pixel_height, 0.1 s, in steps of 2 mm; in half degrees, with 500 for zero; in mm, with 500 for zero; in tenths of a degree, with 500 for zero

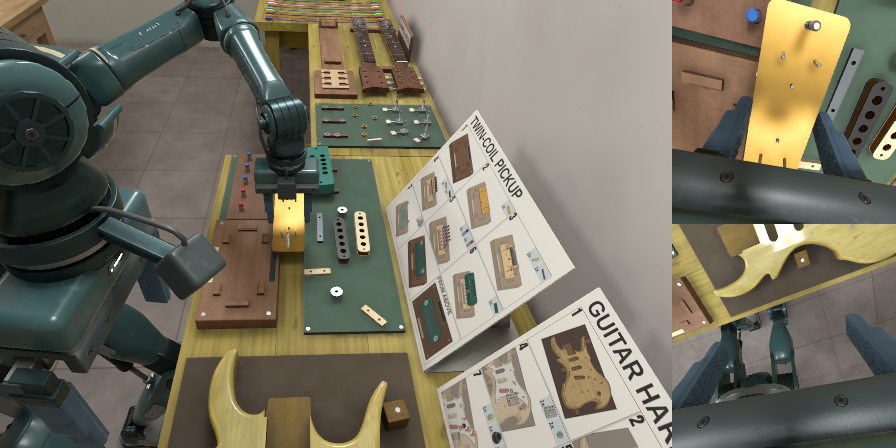R -147 307 177, 0 100 0, -7 0 -100, 110. L -62 554 616, 1 100 2, 100 -1 6, 58. Base. Camera 1471, 3 68 73, 100 -5 0

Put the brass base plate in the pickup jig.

R125351581 L267229459500500500494 B500500500
